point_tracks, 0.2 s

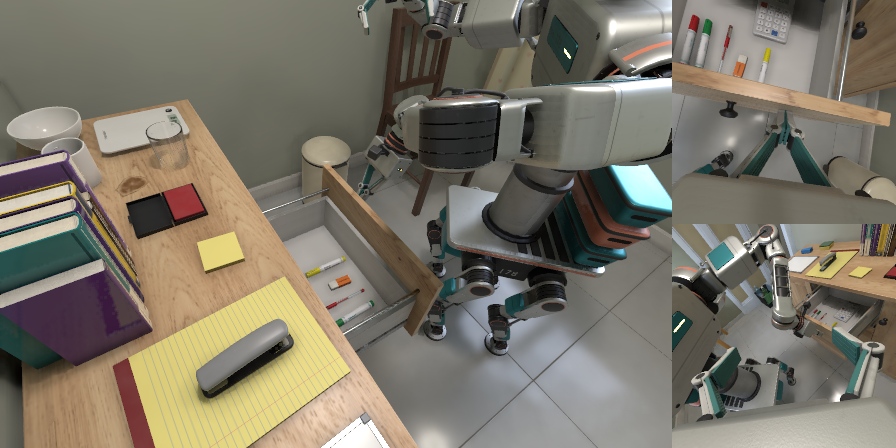R 154 -486 817, 9 97 -24, -99 12 10, 144. L 59 -59 905, -47 71 52, -53 -70 48, 0. Camera 1347, 7 -68 -73
0: (391.3, -13.6, 0.846)
1: (431.6, 19.2, 0.809)
2: (364.4, 31.2, 0.826)
10: (380.5, 165.9, 0.843)
11: (354.5, 198.8, 0.910)
12: (358.6, 203.7, 0.900)

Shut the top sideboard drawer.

0: (390.9, -13.3, 0.846)
1: (431.2, 19.4, 0.809)
2: (364.1, 31.5, 0.826)
10: (363.2, 173.0, 0.823)
11: (336.8, 205.9, 0.888)
12: (340.9, 211.1, 0.878)
